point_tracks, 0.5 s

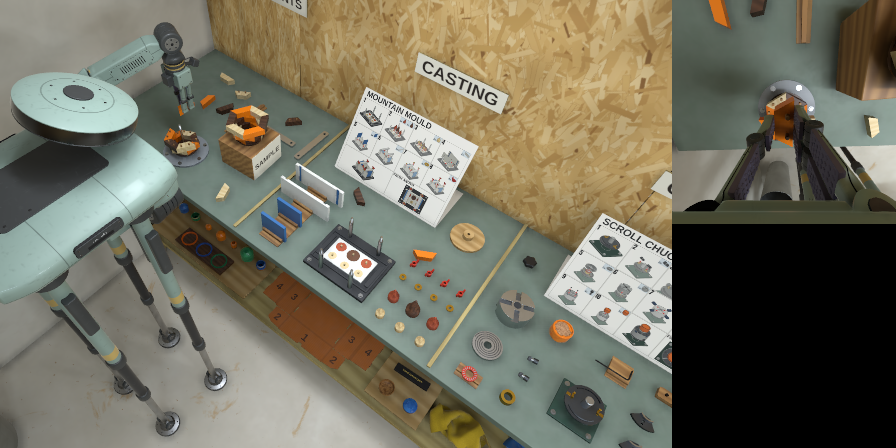R -507 -402 1664, -5 59 81, 76 55 -35, 22. Base. Camera 1318, 5 -59 -81
0: (175.9, 72.7, 1.567)
1: (179.1, 99.7, 1.671)
2: (187.4, 105.6, 1.657)
base: (0.000, 0.000, 0.000)

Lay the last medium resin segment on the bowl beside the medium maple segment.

0: (183.4, 91.1, 1.573)
1: (185.6, 119.1, 1.671)
2: (195.1, 120.6, 1.669)
